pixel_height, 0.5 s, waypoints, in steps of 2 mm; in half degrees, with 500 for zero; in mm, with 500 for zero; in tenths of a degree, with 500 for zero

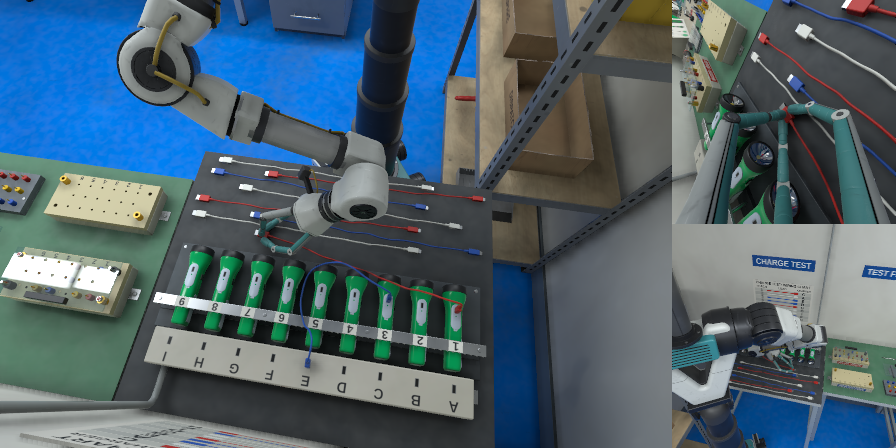R -160 778 337, -72 69 4, 69 72 -4, 7, tips 0 -3 198, 14 5 199, -12 5 199. Base. Camera 1594, 0 91 42, 100 0 0

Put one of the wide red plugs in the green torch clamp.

R274233419500457500493t500501500i491497497m509497497 B500500500
